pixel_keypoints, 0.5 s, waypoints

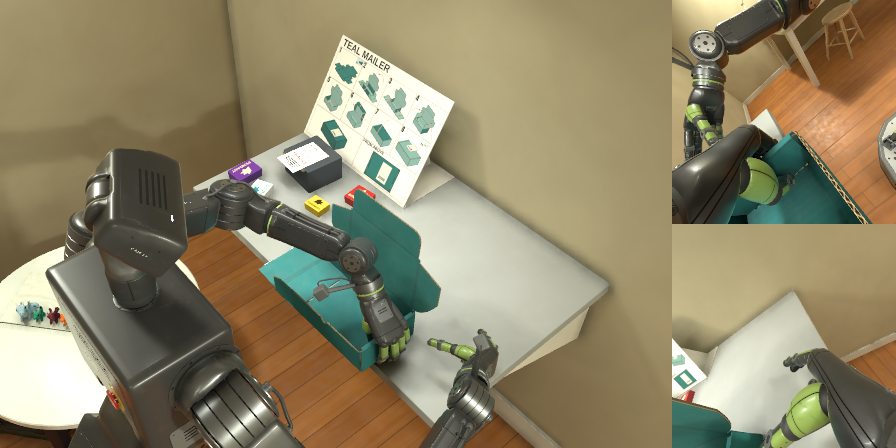R 248 234 1426, -42 -31 85, 90 -1 44, 96, tips 12 -12 122, 24 106 124, 6 107 125, -10 40 66, -22 39 60. L 89 271 1472, 0 71 71, -54 -60 59, 3, tips 16 -38 123, 20 -57 125, 3 -56 124, -12 -55 120, -27 -62 109. Base. Camera 2047, -1 -71 -70

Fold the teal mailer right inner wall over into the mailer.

R656713500596673500643667500t503500501i500500500m500500500r500500500l501500499 L543640498538688497542697500t503476489i499516494m501510495r500501500l500500500 B500500500
